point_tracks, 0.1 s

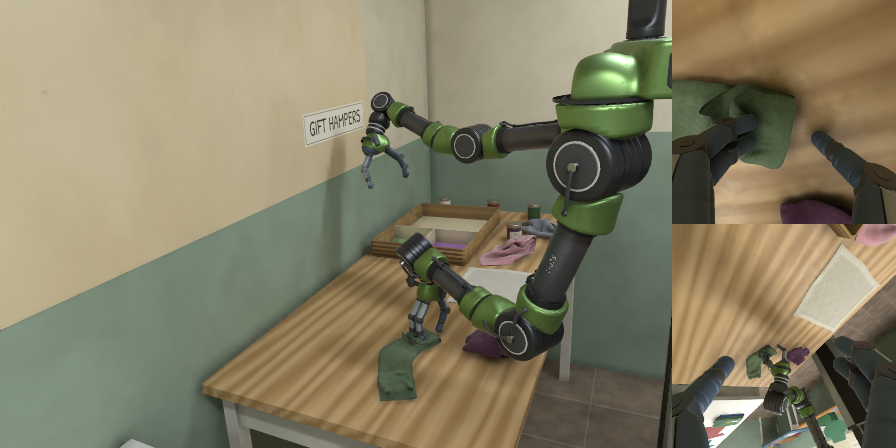R 163 -145 1678, 33 94 -13, 95 -32 7, 100, tips 0 -59 146, 12 57 147, -12 58 147. L 246 279 1406, -3 97 22, 81 -11 58, 54, tips 0 36 145, 12 -35 147, -12 -35 147. Base. Camera 1500, -8 -95 -29
0: (374.0, 142.1, 1.693)
1: (368.9, 183.1, 1.674)
2: (404.6, 171.1, 1.682)
3: (0.000, -0.059, 0.146)
4: (0.012, 0.057, 0.147)
5: (-0.012, 0.058, 0.147)
10: (431.6, 285.7, 1.380)
11: (438.3, 325.7, 1.428)
12: (418.3, 332.0, 1.385)
13: (0.000, 0.036, 0.145)
14: (0.012, -0.035, 0.147)
15: (-0.012, -0.035, 0.147)
base: (0.000, 0.000, 0.000)

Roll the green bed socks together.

0: (373.9, 142.1, 1.693)
1: (368.8, 183.1, 1.674)
2: (404.6, 171.0, 1.682)
3: (0.000, -0.060, 0.146)
4: (0.012, 0.058, 0.147)
10: (431.1, 286.5, 1.379)
11: (436.6, 327.0, 1.425)
12: (419.1, 332.4, 1.387)
13: (0.000, 0.031, 0.145)
14: (0.012, -0.030, 0.147)
15: (-0.012, -0.030, 0.147)
